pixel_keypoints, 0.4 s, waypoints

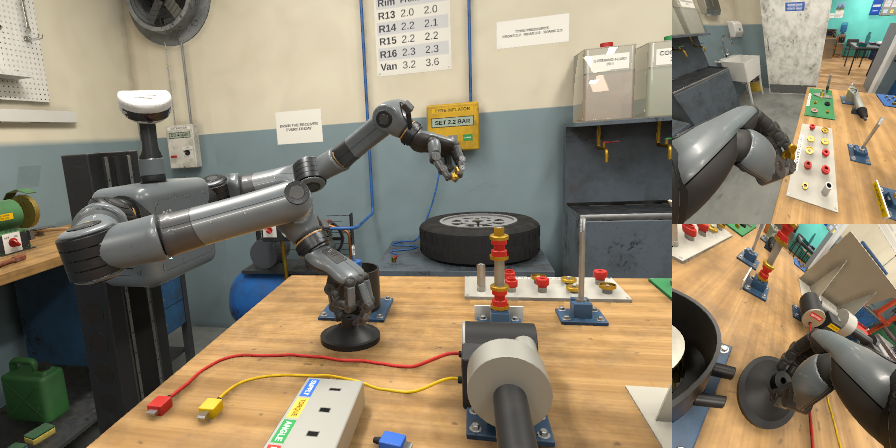R 26 171 896, 7 98 18, 82 5 -57, 28, tips 17 24 123, 25 68 124, 6 69 124, -13 40 66. L 283 -121 1163, 23 89 -39, -95 12 -29, 8, tips 17 -32 124, 25 -59 125, 6 -55 125, -14 -43 56. Base. Camera 374, -7 -98 -18

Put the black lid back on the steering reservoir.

R509542500504632497522637502t501506499i500496500m500497500r500500499 L600364500612425501618423499t502488496i499510496m500501500r500500501 B500500500
